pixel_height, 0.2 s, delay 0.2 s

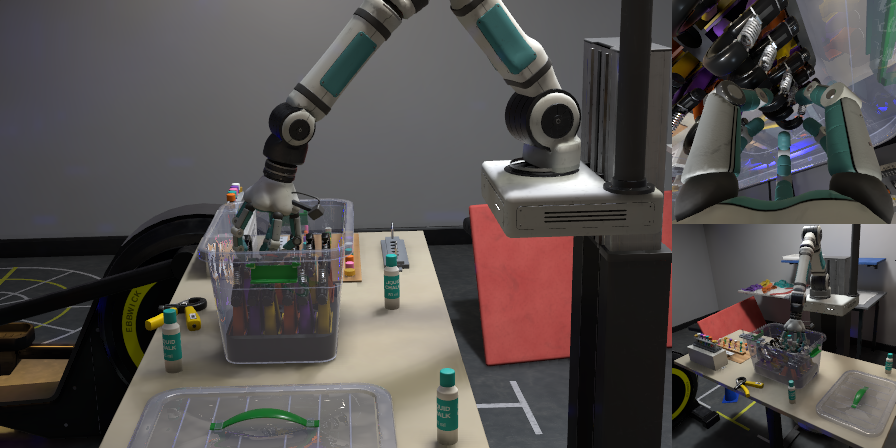R -162 528 1775, -29 96 0, -95 -29 -7, 52, tips 0 -34 147, 32 -10 146, 20 28 147, -20 28 147, -33 -11 146. Base. Camera 718, -1 26 97, 100 3 0

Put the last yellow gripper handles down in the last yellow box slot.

R258252190500500500501t500500500i500500500m500500500r500499500l500500500 B500500500
